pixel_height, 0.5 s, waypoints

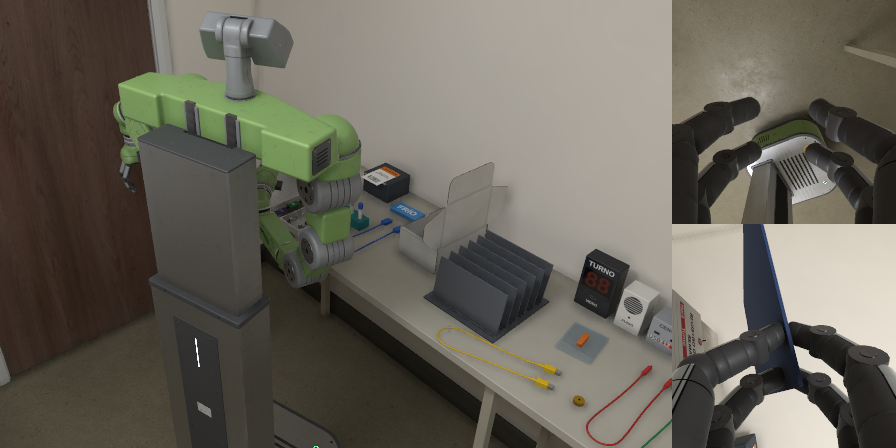R -179 1011 1895, 10 -14 98, 14 -98 -16, 0, tips 18 -5 145, 18 7 146, -18 7 146, -18 -5 146. L -594 1092 1859, 0 100 0, 86 0 50, 33, tips 18 25 147, 18 -25 147, -18 -25 147, -18 25 147. Base. Camera 1198, 1 55 83, 100 -2 0

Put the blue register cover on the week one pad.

R271169150500501500500t500521488i500462471m500461469r500534479 L140184106500500500501t500500500i500500500m500500500r500500500 B500500500
